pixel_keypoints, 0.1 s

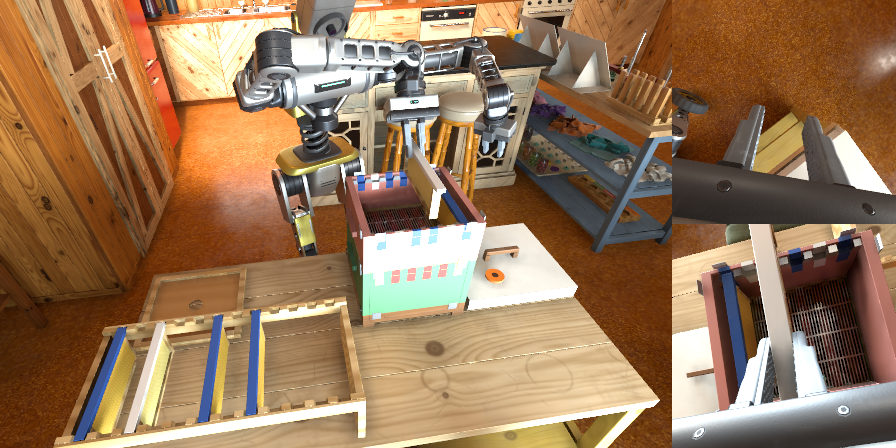R 181 -164 855, 10 99 8, -99 11 -8, 17. L 504 -236 1201, 28 57 77, 74 39 -55, 36. Base. Camera 821, -4 -79 -62

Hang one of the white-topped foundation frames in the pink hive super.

R584310526593386524585388526 L657346500663393500646386500 B500500500
